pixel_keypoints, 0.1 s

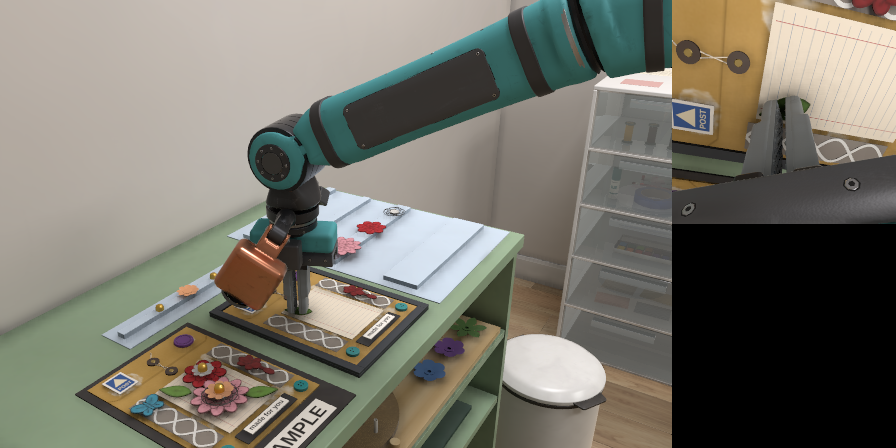R -54 112 902, 2 91 42, 99 5 -15, 5. Camera 494, -2 -91 -42

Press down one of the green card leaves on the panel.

R456482497451596497471599496
